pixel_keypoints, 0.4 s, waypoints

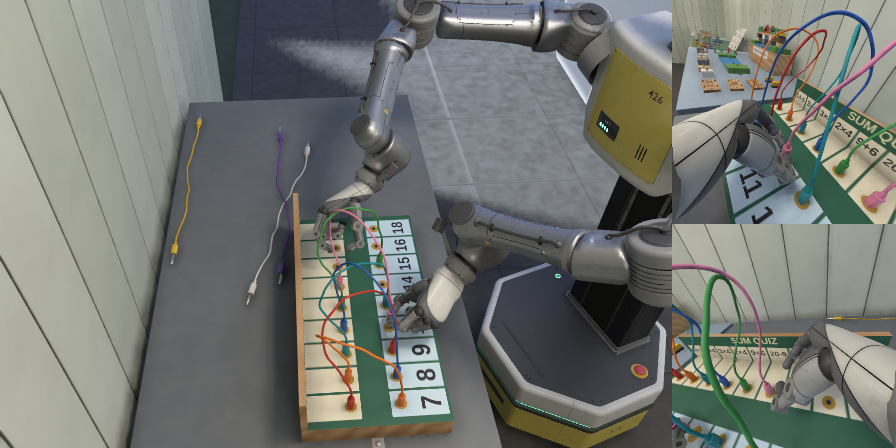R 8 56 1282, 2 100 0, -100 2 -3, 11, tips 17 31 122, 18 70 124, 7 47 80, -11 43 71. L 106 180 1200, -71 42 57, 19 -66 72, 2, tips 17 -37 122, 19 -62 124, 7 -48 69, -11 -46 62. Base. Camera 1056, 0 -71 -71

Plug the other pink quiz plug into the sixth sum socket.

R502452500512539500494539500t500501500i500500500m500500500r500500500 L602607503553634501553644505t501490497i501509496m500500501r500500499 B500500500
